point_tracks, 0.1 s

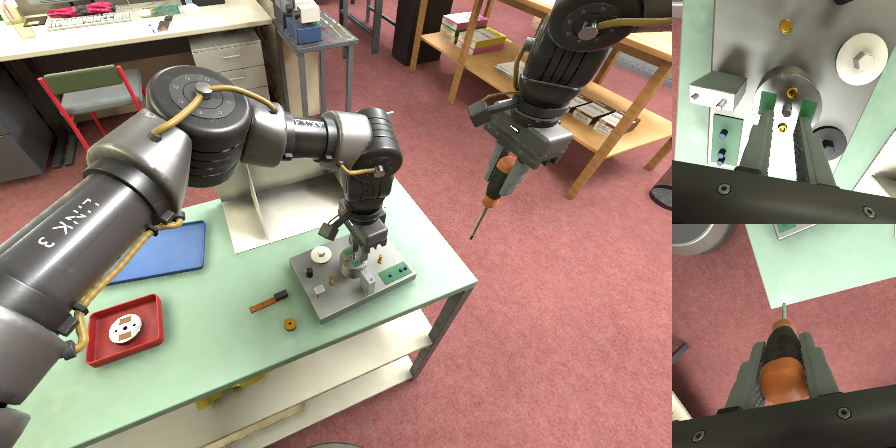R 277 -73 551, 0 65 76, -35 -71 61, 29. L 50 59 701, 0 65 76, -46 -67 58, 20. Base. Camera 649, 0 -66 -76
0: (531.5, 115.9, 0.460)
1: (508.9, 189.3, 0.536)
2: (489.7, 171.2, 0.566)
10: (361.6, 212.7, 0.611)
11: (353.7, 244.0, 0.713)
12: (363.0, 257.3, 0.690)
base: (0.000, 0.000, 0.000)

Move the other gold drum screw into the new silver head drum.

0: (531.5, 115.7, 0.460)
1: (503.0, 183.6, 0.545)
2: (495.2, 176.2, 0.557)
10: (361.2, 209.7, 0.604)
11: (353.3, 241.8, 0.706)
12: (362.5, 255.2, 0.683)
